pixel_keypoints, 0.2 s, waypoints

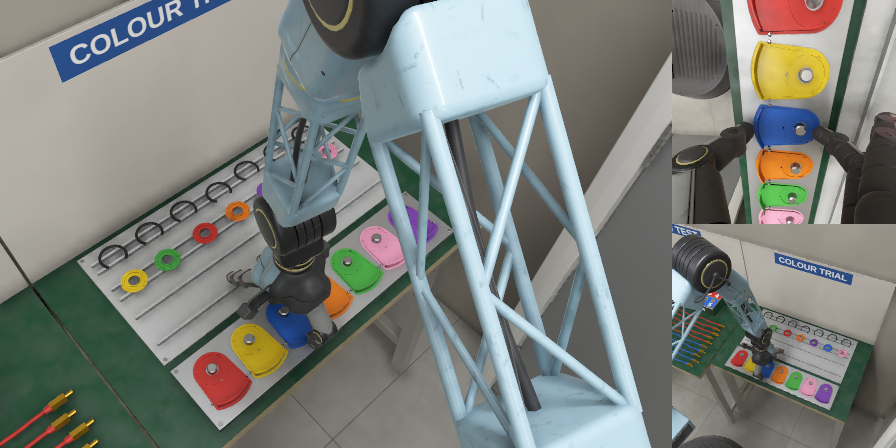R -69 148 1028, -6 57 82, -69 -62 38, 78, tips 0 -52 176, 30 118 163, 0 49 178, -30 113 166. Camera 951, 6 -58 -81

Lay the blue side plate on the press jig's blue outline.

R457576496478665495436601497t500498500i500500500m500500500r500500500
